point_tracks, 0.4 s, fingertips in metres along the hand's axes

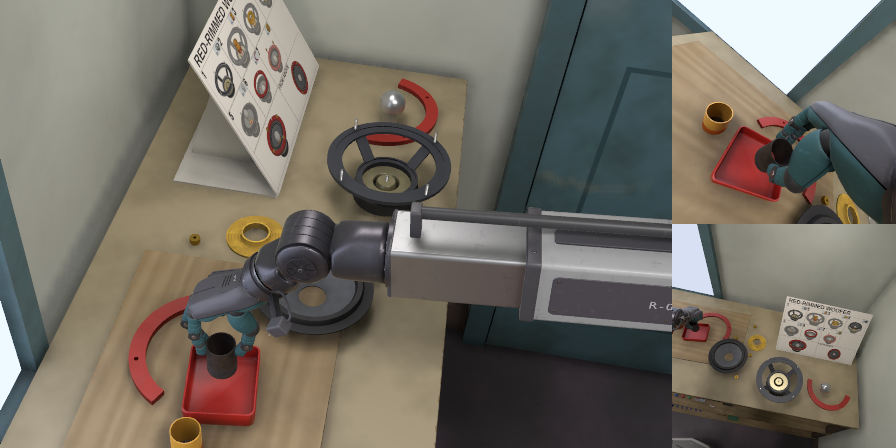R -158 164 1184, -6 72 70, -99 -15 8, 35, tips 15 20 122, 23 70 123, 6 70 123, -8 29 64, -17 31 56. Base. Camera 1059, 7 -72 -70
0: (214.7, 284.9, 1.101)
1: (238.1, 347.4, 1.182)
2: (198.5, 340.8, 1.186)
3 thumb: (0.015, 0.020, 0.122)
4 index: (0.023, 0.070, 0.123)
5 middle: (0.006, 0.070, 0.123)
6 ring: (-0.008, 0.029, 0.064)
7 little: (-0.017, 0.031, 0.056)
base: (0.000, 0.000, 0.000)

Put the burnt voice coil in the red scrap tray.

0: (214.7, 290.4, 1.106)
1: (232.5, 351.3, 1.188)
2: (204.0, 346.6, 1.191)
3 thumb: (0.015, 0.032, 0.119)
4 index: (0.022, 0.063, 0.122)
5 middle: (0.006, 0.064, 0.122)
6 ring: (-0.008, 0.029, 0.062)
7 little: (-0.017, 0.031, 0.058)
